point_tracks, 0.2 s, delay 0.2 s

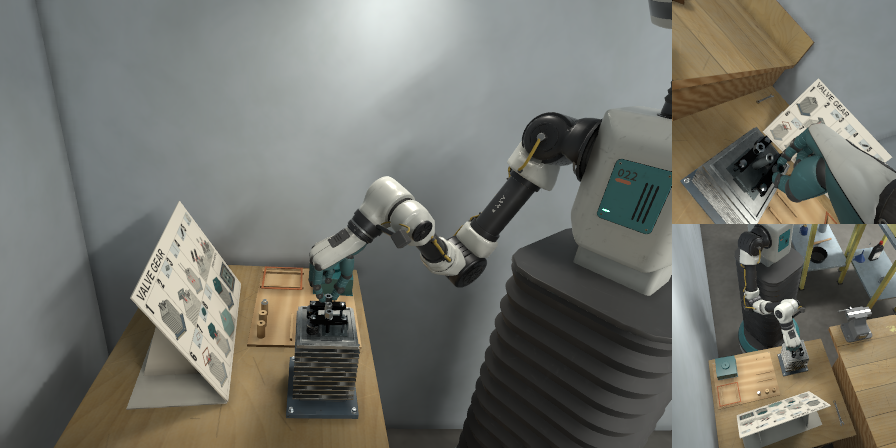R -16 140 819, -11 89 45, -94 5 -33, 2, tips 15 34 124, 17 58 125, 7 45 69, -10 42 62, -22 41 56. Base. Camera 698, 8 -90 -43
0: (333.5, 241.2, 0.765)
1: (332.1, 293.4, 0.823)
2: (321.5, 294.6, 0.815)
3: (0.015, 0.034, 0.124)
4: (0.017, 0.058, 0.125)
5: (0.007, 0.045, 0.069)
6: (-0.010, 0.042, 0.062)
7: (-0.022, 0.041, 0.056)
base: (0.000, 0.000, 0.000)

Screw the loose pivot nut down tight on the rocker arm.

0: (333.5, 241.2, 0.765)
1: (333.6, 293.3, 0.823)
2: (320.1, 294.8, 0.814)
3: (0.020, 0.030, 0.124)
4: (0.015, 0.062, 0.125)
6: (-0.010, 0.042, 0.061)
7: (-0.022, 0.041, 0.055)
